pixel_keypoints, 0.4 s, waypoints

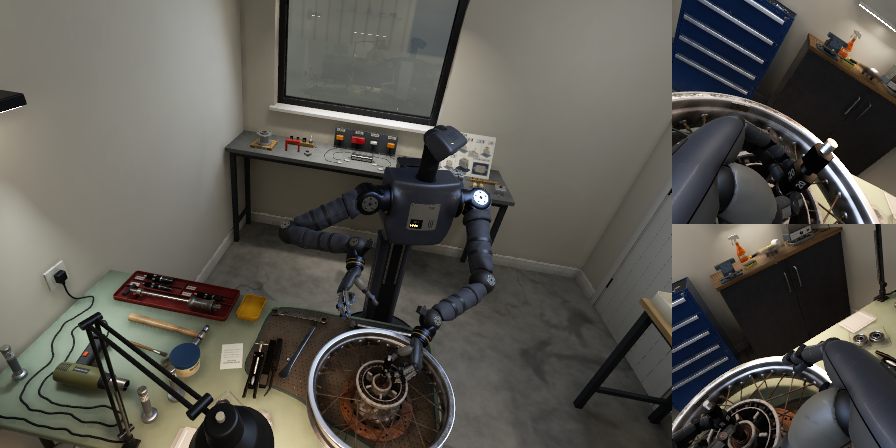R 80 269 1179, 43 88 -21, -80 26 -55, 96, tips 15 -12 123, 24 105 124, 6 106 125, -10 40 66, -21 39 60. L 159 445 1136, -92 39 -4, -28 -57 77, 17, tips 15 -31 124, 24 -64 125, 6 -63 124, -10 -42 56, -22 -41 51. Base. Camera 1157, 11 -83 -54

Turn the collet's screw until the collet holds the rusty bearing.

R508574500t500500500i499500500m500500500r500500500l500500500 L586693501549712496552721506t504469487i498517494m499514494r500500500l501501500 B500500500
